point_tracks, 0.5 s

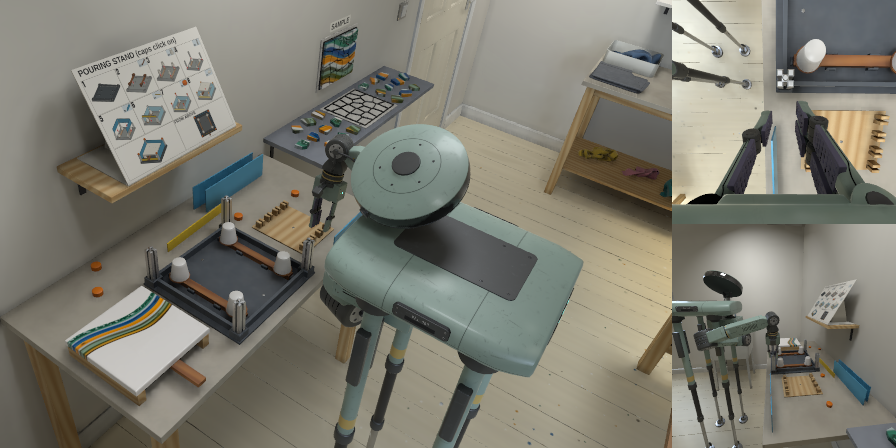R -45 -3 1758, -22 86 46, -84 -41 36, 30. Base. Camera 2085, 11 -78 -62
0: (328.8, 186.6, 1.703)
1: (326.9, 225.4, 1.749)
2: (313.2, 218.7, 1.767)
base: (0.000, 0.000, 0.000)

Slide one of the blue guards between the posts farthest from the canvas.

0: (349.9, 178.7, 1.790)
1: (348.8, 213.6, 1.850)
2: (338.2, 208.7, 1.864)
